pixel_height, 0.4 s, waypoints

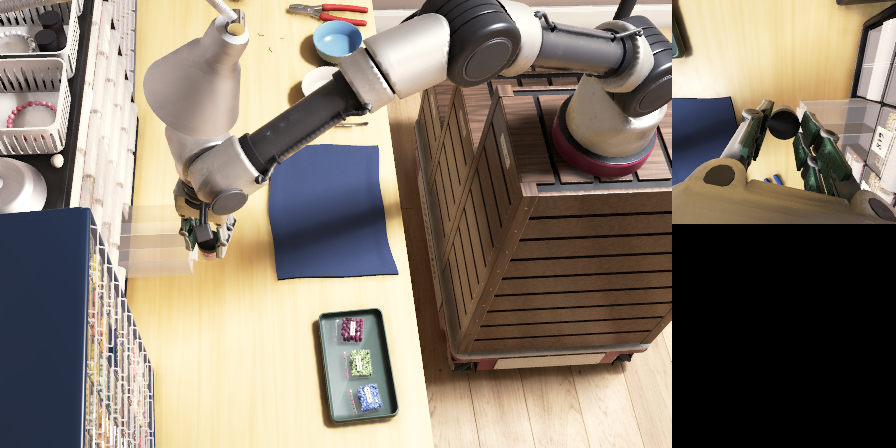R -159 1121 680, -4 100 -1, -97 -4 24, 38. Camera 1250, 4 84 53, 100 -4 0

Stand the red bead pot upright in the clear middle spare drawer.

R153203131502465503462
